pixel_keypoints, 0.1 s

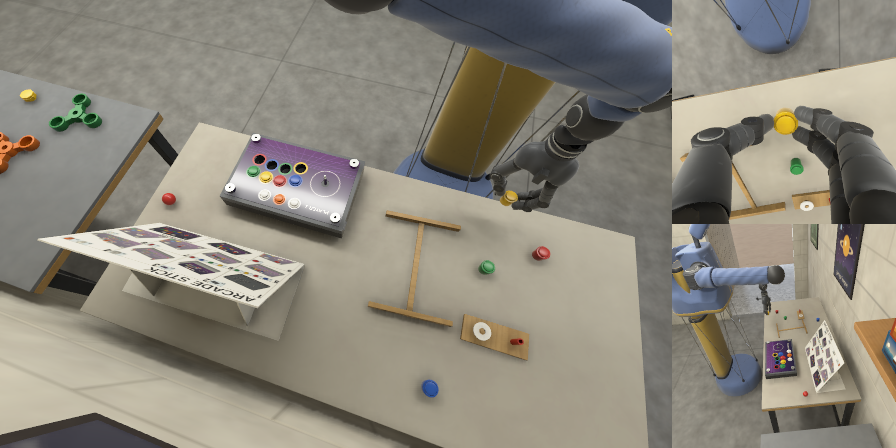R 427 -71 741, 1 40 92, 85 49 -22, 24, tips 0 -24 176, 15 23 178, -15 23 178. Base. Camera 765, -1 -40 -92

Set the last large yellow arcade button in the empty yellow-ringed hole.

R687396463652437467665445472t500506498i500494498m500494498 B500500500
